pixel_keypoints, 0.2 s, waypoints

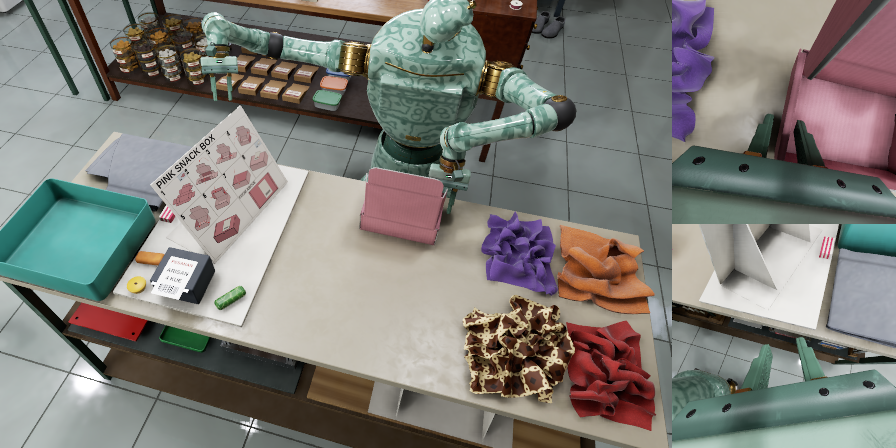R -365 -409 1546, 4 97 24, -98 9 -18, 35. L 309 -47 1395, -10 88 46, -96 -20 18, 30. Base. Camera 1927, 0 -62 -78

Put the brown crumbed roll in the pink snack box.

R383251500 L620397489603453490620458490
